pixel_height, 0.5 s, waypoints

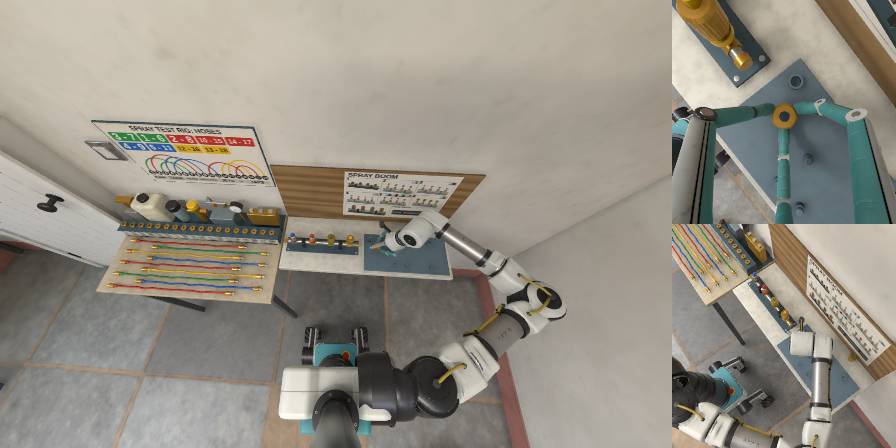R 178 945 398, -27 93 24, 92 18 34, 27, tips 0 -19 198, 17 10 199, -18 10 199. Base. Camera 980, 0 88 47, 100 1 0

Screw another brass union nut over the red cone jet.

R376246024500500500488t500499500i501500500m499500500 B500500500
